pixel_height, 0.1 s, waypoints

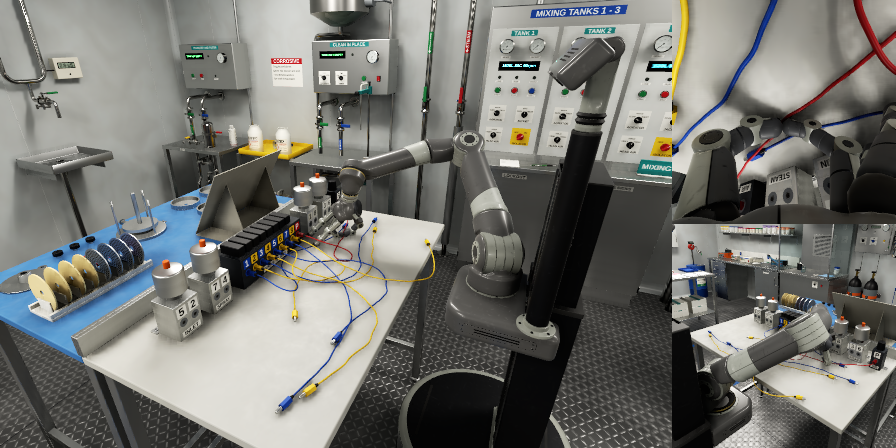R 15 663 1305, -13 97 20, -91 -4 -41, 0, tips 0 -14 158, 30 125 157, 0 8 160, -30 125 157. Base. Camera 668, -1 42 91, 100 2 0

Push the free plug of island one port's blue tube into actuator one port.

R342235004500500500500t500503501i500500500m500496500r500500500 B500500500
